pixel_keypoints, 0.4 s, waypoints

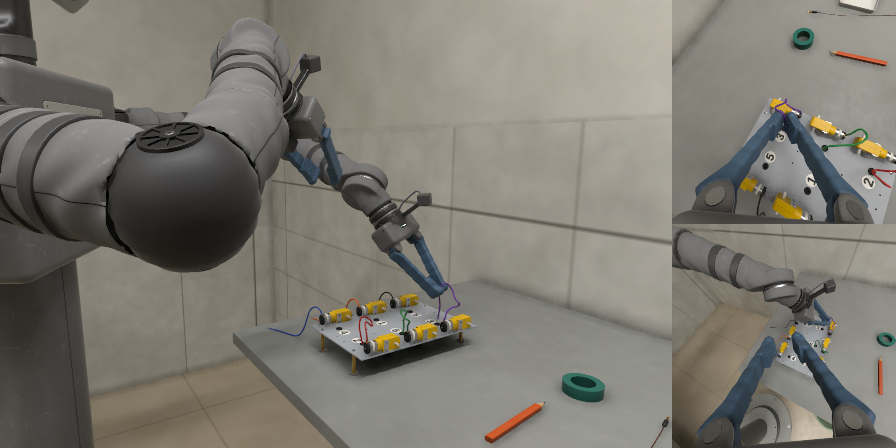R -22 -86 798, 35 49 80, 90 7 -43, 26. L 200 128 933, 57 81 -14, -62 31 -72, 1. Camera 402, 0 -99 -17

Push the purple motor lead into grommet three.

R457354500 L564522500598600503602594498
